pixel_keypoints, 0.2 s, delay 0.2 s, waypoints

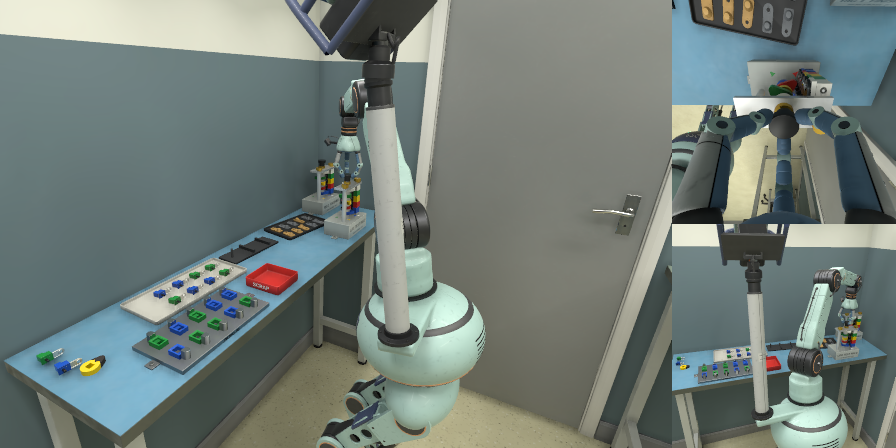R 44 -195 1505, -3 93 36, 84 -18 51, 29, tips 0 -22 147, 20 11 146, -20 11 147. Base. Camera 597, 3 -93 -36

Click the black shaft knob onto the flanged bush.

R511380500507427504513425499t500521489i477486486m524484486 B500499500
